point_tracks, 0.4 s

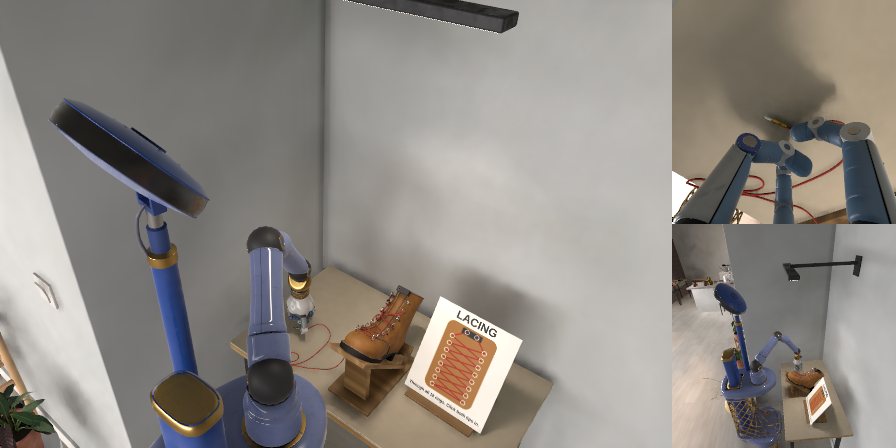R -118 348 1863, -2 82 57, 97 15 -19, 19, tips 0 20 108, 14 8 132, -15 8 132. Base. Camera 2174, 2 -82 -57
0: (299.4, 299.3, 1.794)
1: (294.6, 324.4, 1.867)
2: (305.7, 326.6, 1.859)
3: (0.000, 0.020, 0.108)
4: (0.014, 0.008, 0.132)
5: (-0.015, 0.008, 0.132)
base: (0.000, 0.000, 0.000)

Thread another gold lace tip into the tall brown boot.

0: (297.6, 301.2, 1.806)
1: (292.3, 325.9, 1.879)
2: (304.6, 328.4, 1.871)
3: (0.000, 0.026, 0.098)
5: (-0.015, 0.009, 0.132)
